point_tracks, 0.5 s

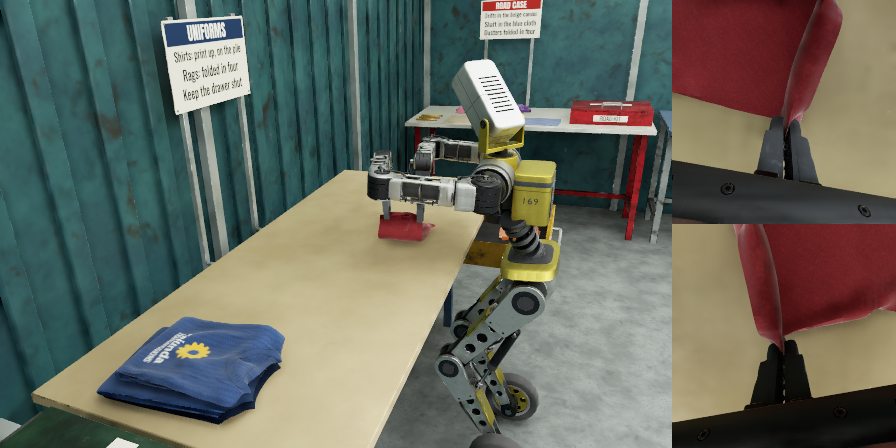R 298 -20 1908, 1 92 40, 40 -37 84, 4. L 187 -32 1959, 10 93 35, -40 36 -84, 4. Base. Camera 1620, -5 -93 -37
0: (420.9, 185.4, 1.860)
1: (418.2, 218.6, 1.898)
2: (420.0, 216.2, 1.918)
10: (384.0, 182.7, 1.917)
11: (385.3, 215.4, 1.949)
12: (387.4, 213.2, 1.969)
base: (0.000, 0.000, 0.000)

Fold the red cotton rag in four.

0: (424.1, 182.3, 1.897)
1: (421.3, 215.2, 1.933)
2: (423.1, 212.7, 1.955)
10: (387.6, 180.1, 1.955)
11: (388.8, 212.4, 1.985)
12: (390.9, 210.2, 2.006)
